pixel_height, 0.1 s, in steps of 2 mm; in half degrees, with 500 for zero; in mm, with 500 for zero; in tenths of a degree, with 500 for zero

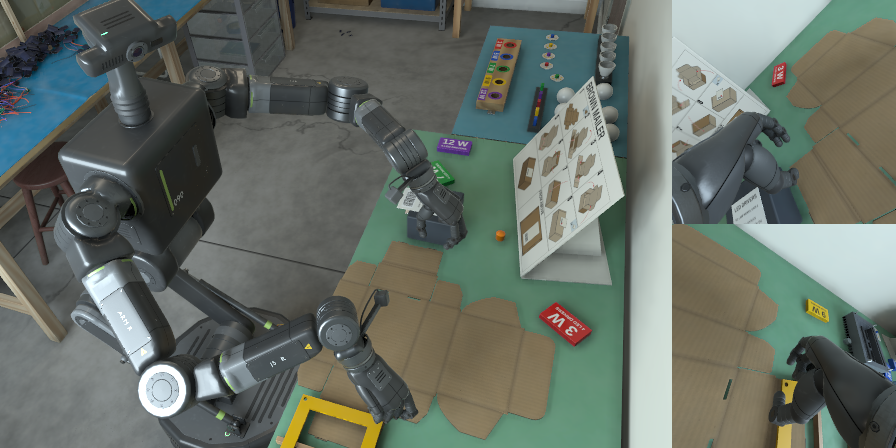R 3 981 508, -11 99 9, 76 14 -63, 28, tips 16 17 107, 16 77 108, 6 44 74, -10 40 66, -21 39 60. L 140 922 864, -12 99 6, -89 -13 43, 42, tips 15 -19 124, 24 -75 125, 6 -76 125, -10 -40 66, -21 -39 59. Base. Camera 1825, -6 70 71, 100 9 0

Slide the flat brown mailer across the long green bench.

R383405417500500500501t500499500i500500500m500500500r500500500l500500500 L437247436500501501503t500502500i500498500m500499501l500500499 B500500500
